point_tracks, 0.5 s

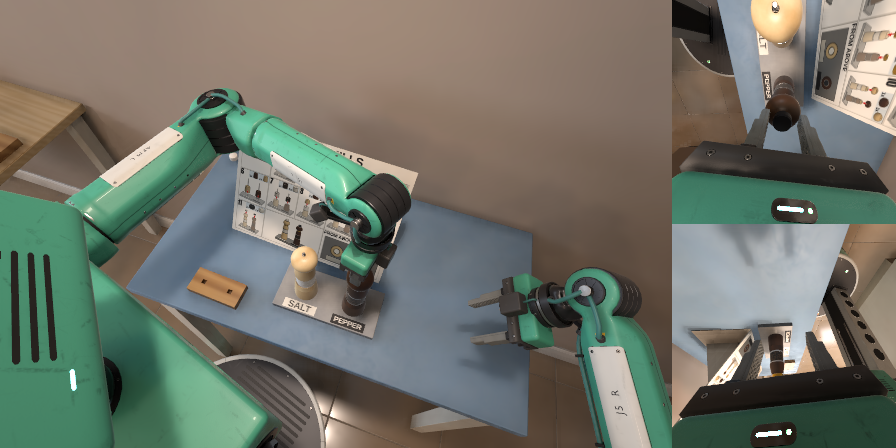R 265 182 639, -53 39 75, -15 83 -54, 60. L 50 88 657, -5 55 83, 52 -70 49, 40. Base. Camera 806, 4 -54 -84
0: (539.7, 306.9, 0.549)
1: (475.2, 300.1, 0.661)
2: (478.3, 342.0, 0.618)
10: (369.2, 236.5, 0.558)
11: (368.5, 257.3, 0.672)
12: (353.4, 281.0, 0.643)
base: (0.000, 0.000, 0.000)

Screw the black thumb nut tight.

0: (539.6, 306.9, 0.549)
1: (475.2, 300.1, 0.661)
2: (478.3, 341.9, 0.618)
10: (368.6, 236.4, 0.557)
11: (359.9, 254.5, 0.674)
12: (362.0, 283.8, 0.640)
